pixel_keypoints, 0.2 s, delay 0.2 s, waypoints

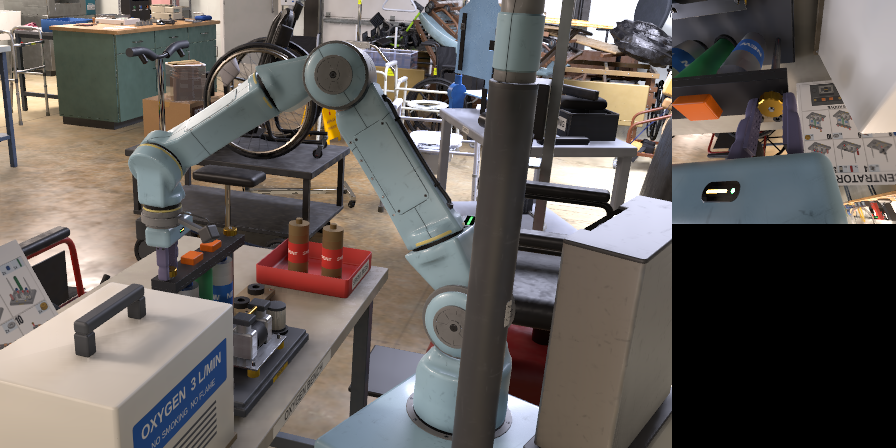R -292 81 1259, -4 95 32, -21 31 -93, 25. Base. Camera 735, 4 -95 -32

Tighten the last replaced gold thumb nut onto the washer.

R322470505337566495314571515 B500500500
